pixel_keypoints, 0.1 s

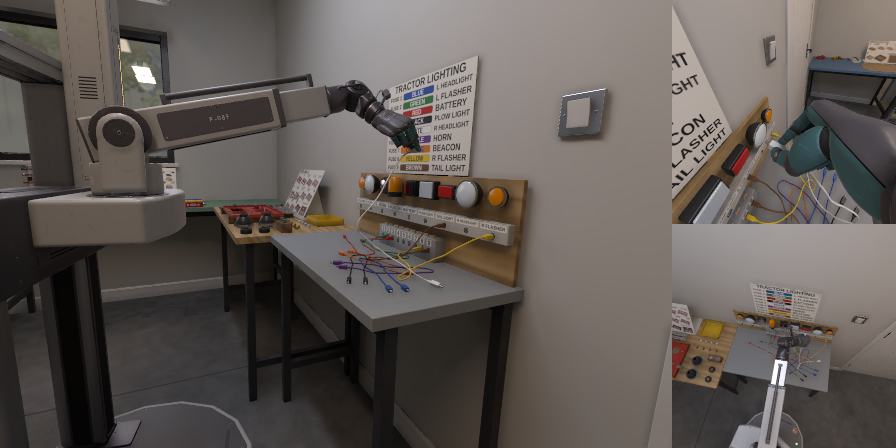R 222 -216 950, 56 74 38, 42 15 -90, 0, tips 19 40 122, 16 61 122, 7 33 70, -8 29 64, -17 31 57. Base. Camera 1074, 2 -99 -17

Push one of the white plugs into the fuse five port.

R549355544566406543571406543t501519491i503480494m500500500r500500499l501500500 B500500500
